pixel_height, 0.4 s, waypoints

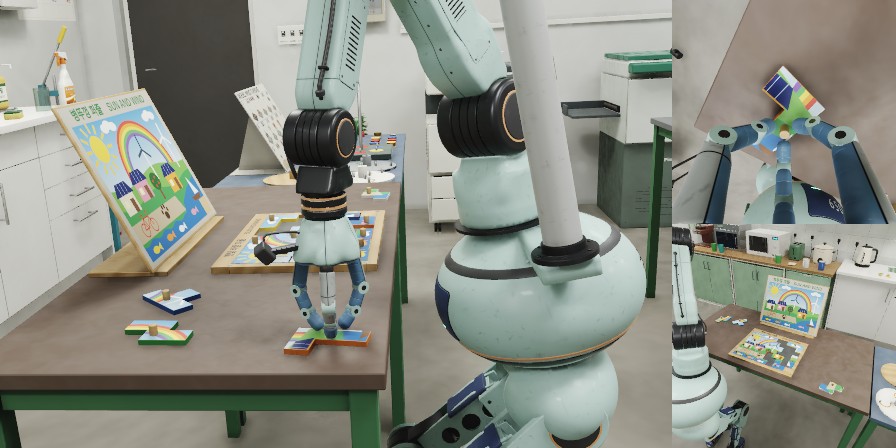R -28 375 903, 0 100 0, 1 0 100, 23, tips 0 -20 146, 17 10 147, -17 10 147. Base. Camera 402, -1 26 97, 100 6 0

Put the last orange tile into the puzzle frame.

R330321027500500500489t500505500i495497500m504498500 B500500500
